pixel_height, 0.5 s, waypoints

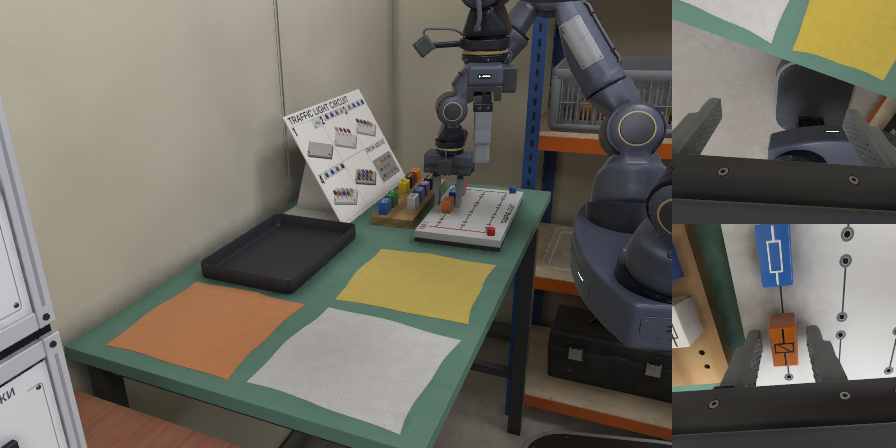R 249 494 1375, -1 100 0, 91 1 -41, 40. L 206 228 878, 0 100 0, 21 0 98, 110. Base. Camera 550, -2 37 93, 100 4 0

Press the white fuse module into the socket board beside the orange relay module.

R447187089 L480143322500500500500 B500500500
